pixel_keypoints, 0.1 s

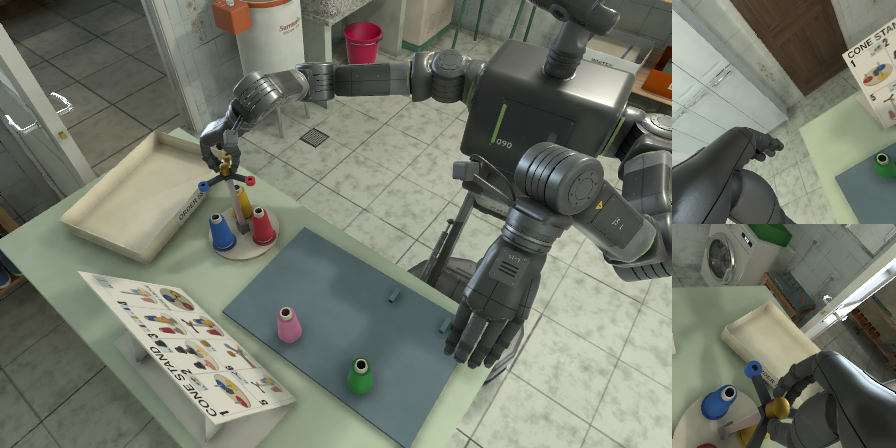R -251 -131 997, 1 62 78, -97 -19 17, 21, tips 15 28 124, 24 65 126, 6 63 125, -10 42 56, -22 41 51. L 190 130 612, 2 62 78, 56 -66 51, 96, tips 15 12 123, 21 -106 124, 4 -106 125, -13 -107 122, -28 -104 102. Camera 941, -1 -62 -78

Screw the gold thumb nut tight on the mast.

R377350501401410507378414495t500495500i500504500m500505500r500499504l501498505 L656567500
